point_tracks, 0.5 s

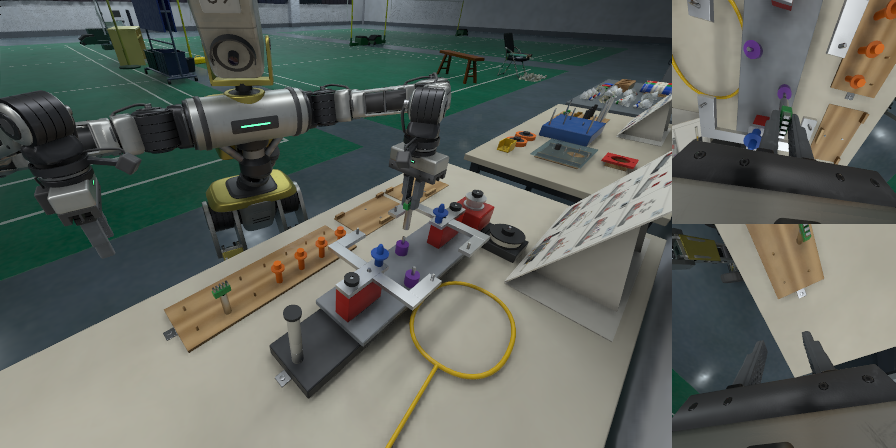R -400 29 527, 0 81 59, 54 49 -68, 50. L 168 -50 686, -1 81 59, -68 -43 59, 13. Base. Camera 559, 1 -81 -58
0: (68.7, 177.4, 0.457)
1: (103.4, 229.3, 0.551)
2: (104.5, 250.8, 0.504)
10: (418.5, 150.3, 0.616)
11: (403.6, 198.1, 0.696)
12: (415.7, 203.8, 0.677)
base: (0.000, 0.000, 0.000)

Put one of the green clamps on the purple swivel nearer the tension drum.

0: (68.7, 177.3, 0.457)
1: (103.3, 229.3, 0.551)
2: (104.5, 250.8, 0.504)
10: (416.9, 157.5, 0.625)
11: (404.8, 205.0, 0.701)
12: (412.0, 208.5, 0.690)
